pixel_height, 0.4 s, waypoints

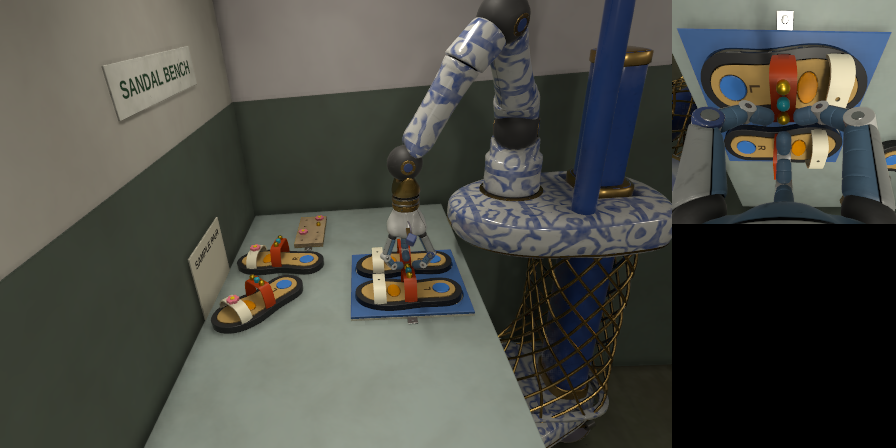R 118 553 874, 0 100 -1, -85 1 52, 25, tips 0 -21 132, 18 10 133, -18 10 132. Base. Camera 638, -4 44 90, 100 9 0

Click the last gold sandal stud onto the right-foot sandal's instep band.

R370237096501462500501t500500500i500500500m500500500 B500500500
